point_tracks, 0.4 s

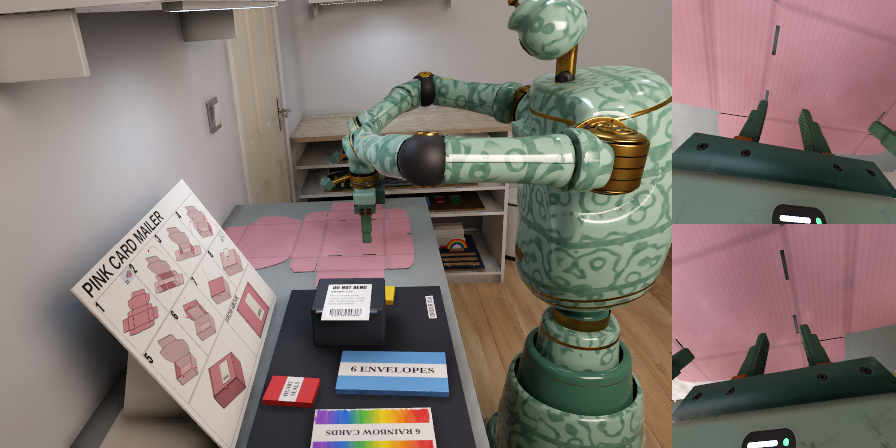R 86 -45 1429, 7 94 33, 7 -33 94, 45. L 73 19 1265, 7 89 44, 7 -45 89, 45. Base. Camera 546, -7 -92 -37
0: (365.2, 161.4, 1.390)
1: (367.4, 209.7, 1.398)
2: (367.7, 202.3, 1.459)
10: (363.6, 183.6, 1.212)
11: (366.4, 224.9, 1.294)
12: (365.9, 237.6, 1.236)
base: (0.000, 0.000, 0.000)

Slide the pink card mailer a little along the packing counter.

0: (364.9, 174.1, 1.398)
1: (367.1, 221.9, 1.407)
2: (367.4, 214.1, 1.468)
10: (363.8, 197.5, 1.223)
11: (366.7, 237.6, 1.305)
12: (366.2, 250.7, 1.247)
